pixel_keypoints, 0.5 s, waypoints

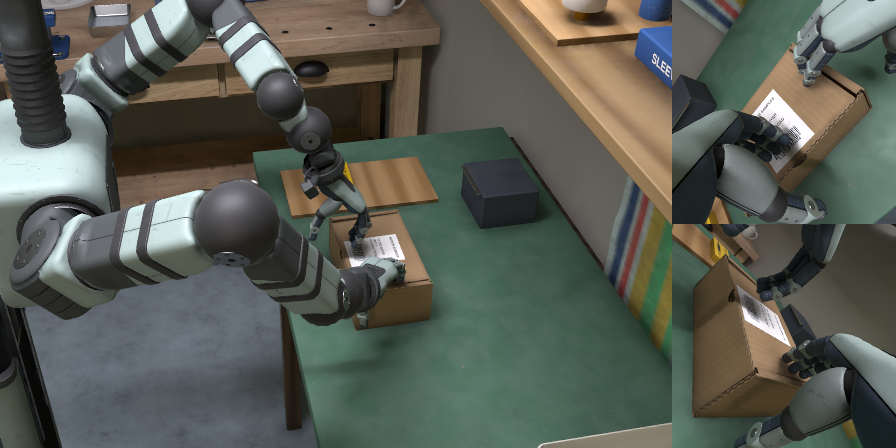R 63 115 1385, 17 56 81, 43 -78 45, 78, tips 13 -6 104, 17 86 105, 3 83 106, -10 86 102. L -2 22 1433, -30 81 50, -93 -13 -34, 59, tips 13 -3 105, 18 -75 105, 3 -75 105, -10 -76 102. Base. Camera 1835, 0 -81 -59

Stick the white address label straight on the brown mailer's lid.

R527533461524639462551557465t500500500i500500500m501503499r500500500 L513357546474451547532456540t500514498i500486499m500486500r500486500 B500500500
